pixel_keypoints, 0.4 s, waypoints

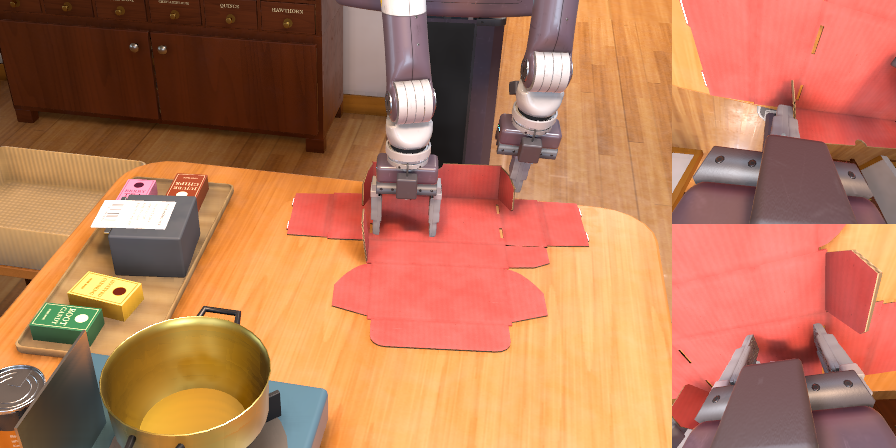R 112 2 1384, 1 83 56, -100 -4 7, 80. L 303 -71 1428, -6 72 69, -99 -10 1, 0. Base. Camera 789, -1 -83 -56

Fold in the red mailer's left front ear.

R570412504597507504537504504 L671345510645430506657434506 B500500500
